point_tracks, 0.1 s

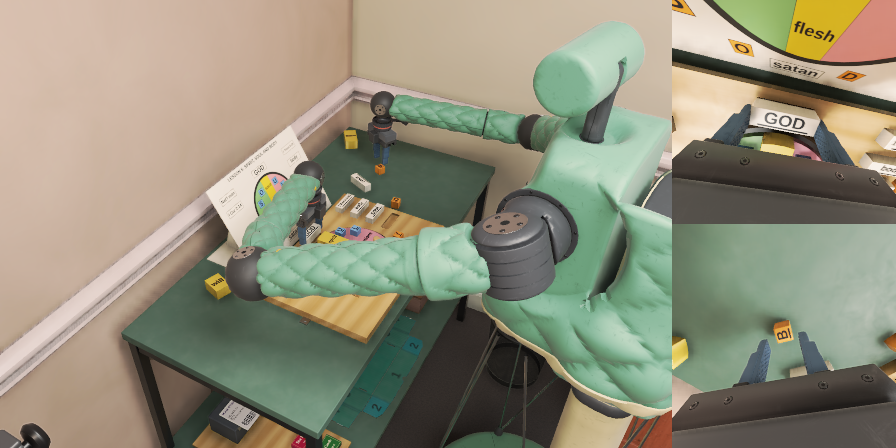R 159 -235 2183, 1 79 62, 52 52 -67, 40. L -76 27 1871, 0 78 62, 49 -54 68, 82. Base. Camera 1236, 0 -78 -62
0: (381.2, 126.8, 2.109)
1: (375.0, 152.9, 2.203)
2: (384.8, 160.6, 2.163)
10: (308.9, 200.1, 1.797)
11: (318.7, 222.8, 1.906)
12: (301.1, 241.4, 1.837)
base: (0.000, 0.000, 0.000)

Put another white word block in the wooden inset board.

0: (381.3, 129.9, 2.116)
1: (375.0, 155.6, 2.211)
2: (384.9, 163.4, 2.171)
10: (309.6, 201.5, 1.799)
11: (318.6, 224.9, 1.905)
12: (302.6, 241.8, 1.842)
